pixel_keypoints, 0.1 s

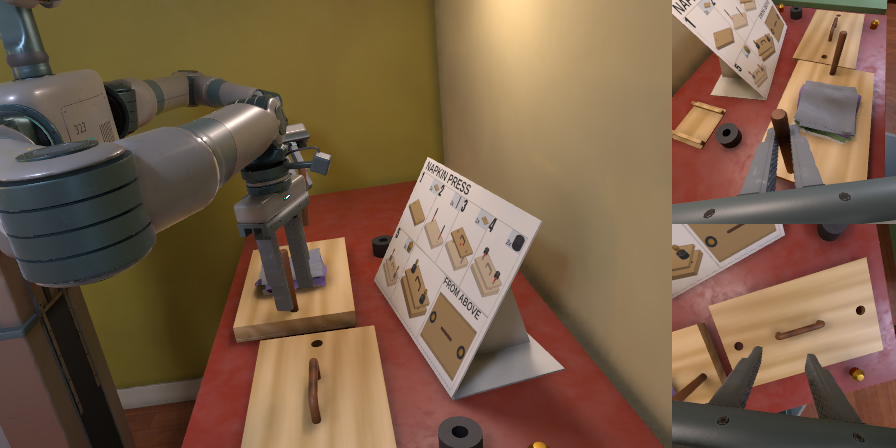R -63 102 802, 18 92 34, -39 38 -84, 59. L -81 -96 1281, 40 84 -36, -88 25 -41, 16. Base. Camera 565, -14 -92 -36

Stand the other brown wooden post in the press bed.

R441490500 L445392511455448504463446497 B500500500
